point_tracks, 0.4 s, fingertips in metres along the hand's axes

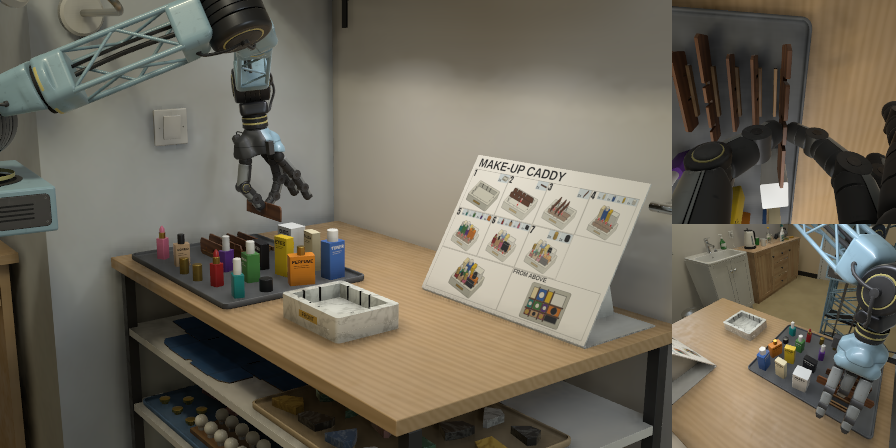R -171 -55 2118, 9 96 28, 82 -23 53, 0, tips 0 -12 175, 30 103 173, 0 10 178, -30 103 173. Camera 544, -1 -97 -22
0: (257.3, 150.3, 2.084)
1: (259.4, 200.6, 2.113)
2: (266.6, 198.7, 2.123)
3 thumb: (0.000, -0.012, 0.175)
4 index: (0.030, 0.103, 0.173)
5 middle: (0.000, 0.010, 0.178)
6 ring: (-0.030, 0.103, 0.173)

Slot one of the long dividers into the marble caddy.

0: (267.6, 137.5, 1.987)
1: (269.3, 190.4, 2.016)
2: (276.9, 188.6, 2.026)
3 thumb: (0.000, -0.001, 0.170)
4 index: (0.030, 0.099, 0.175)
5 middle: (0.000, -0.008, 0.168)
6 ring: (-0.030, 0.099, 0.175)
